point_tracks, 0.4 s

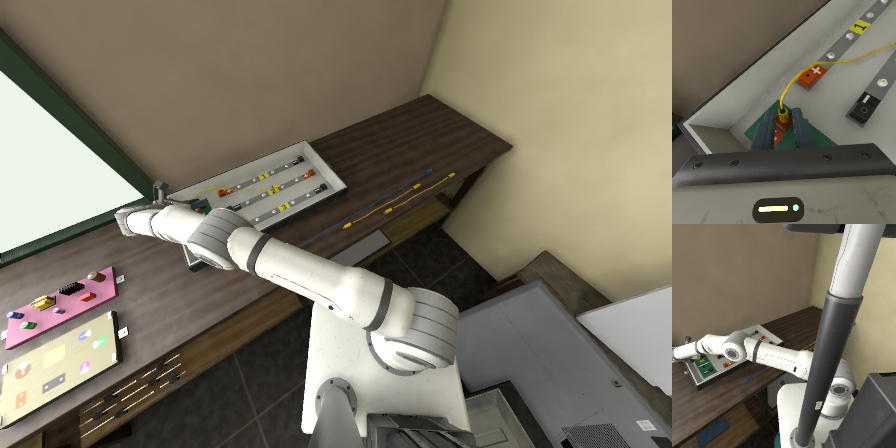R -504 -77 814, 16 -30 94, 98 18 -11, 21. Camera 686, 0 -53 -85
0: (167.9, 210.1, 0.701)
1: (191.1, 200.9, 0.816)
2: (201.5, 202.8, 0.811)

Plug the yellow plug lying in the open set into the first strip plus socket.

0: (165.7, 210.5, 0.692)
1: (189.4, 201.1, 0.807)
2: (200.2, 203.1, 0.803)
